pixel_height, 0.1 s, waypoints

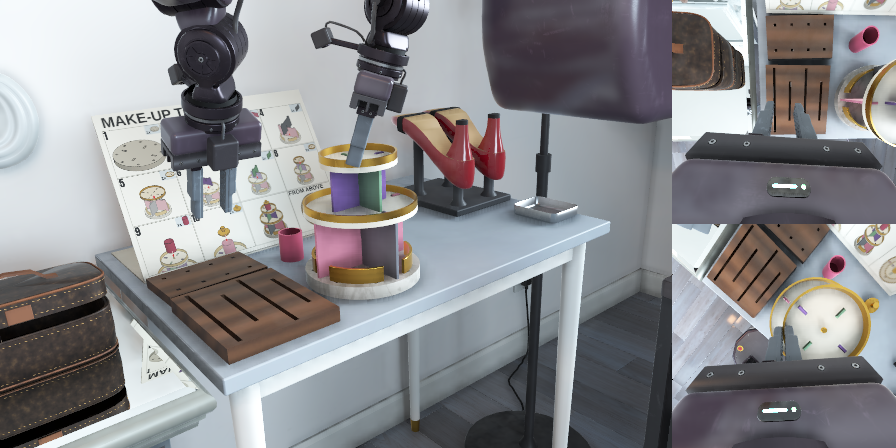R 17 180 834, -31 95 3, 12 0 99, 4. L -174 212 741, -18 94 30, 86 0 52, 28. Base. Camera 389, -2 32 95, 100 6 0

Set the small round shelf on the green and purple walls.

R354156208500501500516 L210203177499500500528 B500500500
